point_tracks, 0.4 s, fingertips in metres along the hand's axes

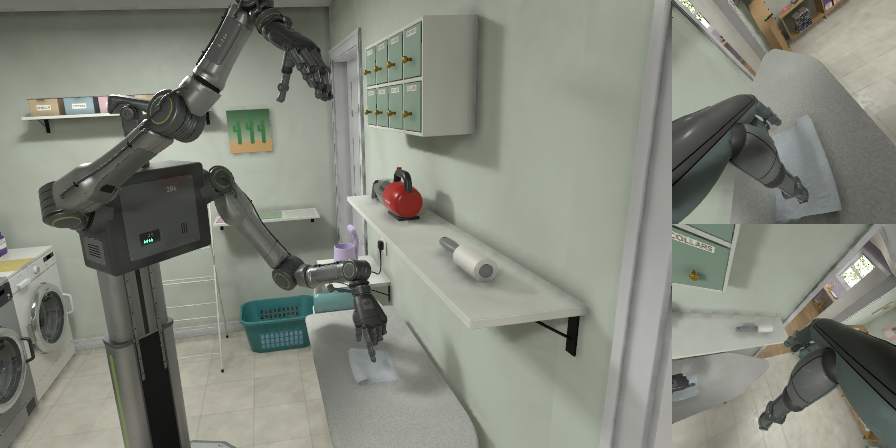R -75 -296 1035, 4 97 26, 81 12 -57, 114, tips 18 -13 147, 25 124 148, 5 125 149, -15 125 145, -33 123 122. L 94 392 1439, 4 97 26, -30 -23 93, 79, tips 17 10 148, 18 -122 148, 8 -52 88, -12 -48 79, -25 -46 71. Camera 1710, -5 -97 -26
0: (299.0, 37.7, 1.005)
1: (280.5, 95.2, 1.074)
2: (325.8, 92.3, 0.997)
3 thumb: (0.018, -0.013, 0.147)
4 index: (0.025, 0.124, 0.148)
5 middle: (0.005, 0.125, 0.149)
6 ring: (-0.015, 0.125, 0.145)
7 little: (-0.033, 0.123, 0.122)
10: (363.5, 311.5, 1.408)
11: (359.2, 338.7, 1.485)
12: (370.3, 353.9, 1.393)
13 thumb: (0.017, 0.010, 0.148)
14 index: (0.018, -0.122, 0.148)
15 middle: (0.008, -0.052, 0.088)
16 ring: (-0.012, -0.048, 0.079)
17 little: (-0.025, -0.046, 0.071)

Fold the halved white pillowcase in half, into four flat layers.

0: (298.9, 37.8, 1.004)
1: (280.5, 95.2, 1.073)
2: (325.8, 92.4, 0.997)
10: (357.3, 318.3, 1.411)
11: (355.0, 344.7, 1.490)
12: (362.1, 361.0, 1.395)
13 thumb: (0.018, 0.010, 0.147)
16 ring: (-0.012, -0.047, 0.079)
